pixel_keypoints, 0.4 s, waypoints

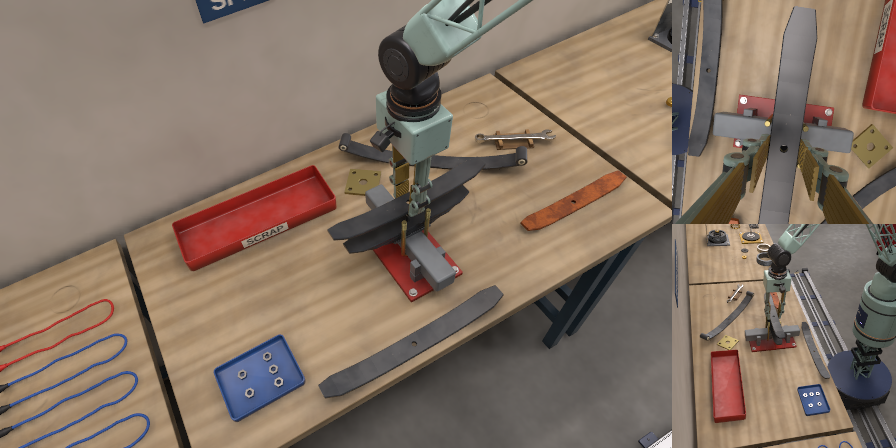R 151 -57 990, 9 60 80, -47 -68 56, 44. Base. Camera 960, -9 -60 -79

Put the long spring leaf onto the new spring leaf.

R572398505578473506564447501 B500500500
